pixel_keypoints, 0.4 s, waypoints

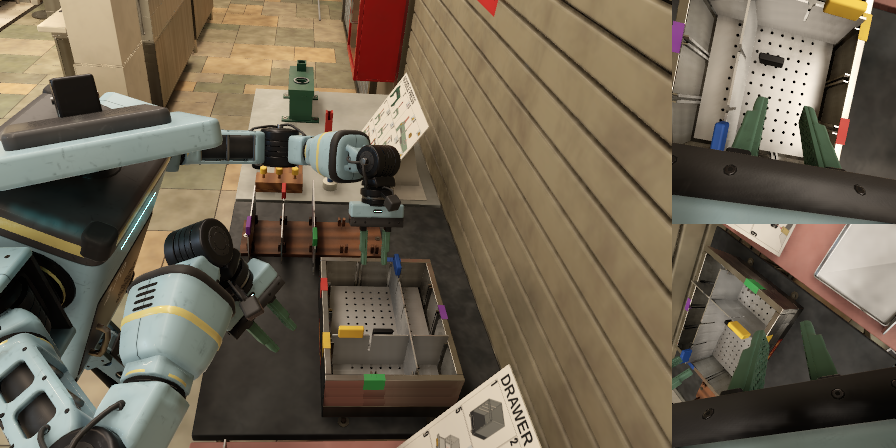R -90 176 824, 47 69 55, -60 71 -37, 33. L 82 75 1107, -3 99 17, -100 -2 -8, 33. Base. Camera 938, 7 -79 -61

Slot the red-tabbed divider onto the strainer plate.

R400593500 L499421577486498577508498577 B500500500
